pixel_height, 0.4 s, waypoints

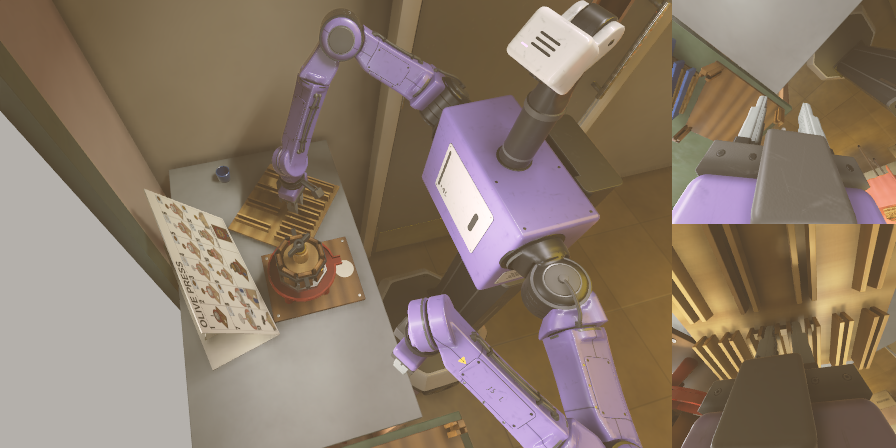R -103 1051 695, 1 100 -3, 38 3 92, 24. L 162 824 197, 0 100 0, 70 0 71, 47. Base. Camera 1085, 2 86 52, 100 -2 0

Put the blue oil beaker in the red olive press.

R295204041502499501477 L409355260 B500500500
